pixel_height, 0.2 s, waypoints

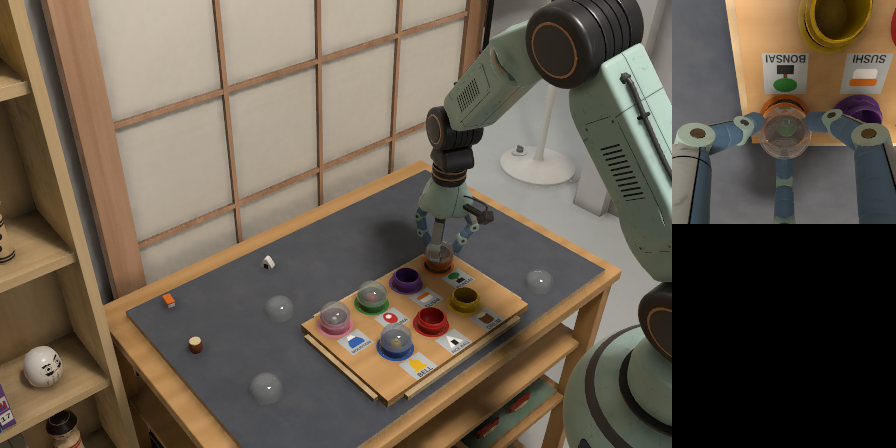R 195 790 1030, 0 100 0, -99 0 -17, 45, tips 0 -29 146, 27 15 146, -27 16 146. Base. Camera 861, 0 58 81, 100 0 0

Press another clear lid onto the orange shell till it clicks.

R440247069500499501485t500507498i492495497m508494497 B500500500
